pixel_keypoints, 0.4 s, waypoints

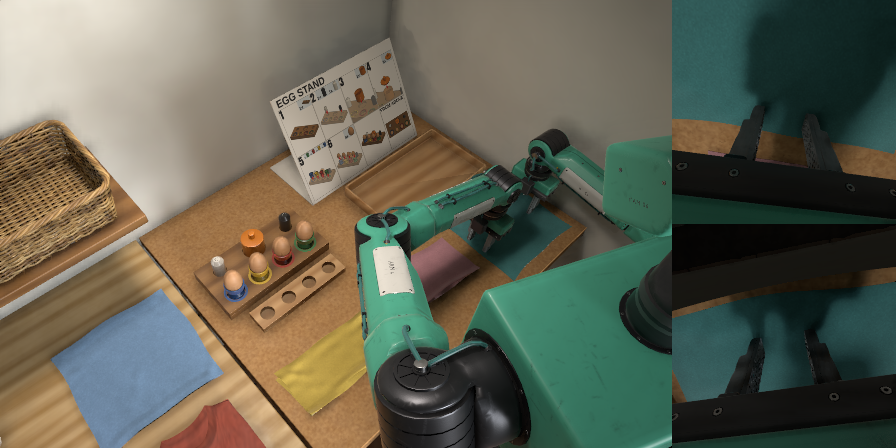R 506 -56 1394, -1 61 79, 67 59 -45, 41. L 366 43 1314, -1 62 78, 67 59 -46, 39. Base. Camera 1070, 1 -62 -79

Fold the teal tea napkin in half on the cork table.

R697423502676461501692477504 L653481502648534503633517500 B500500500
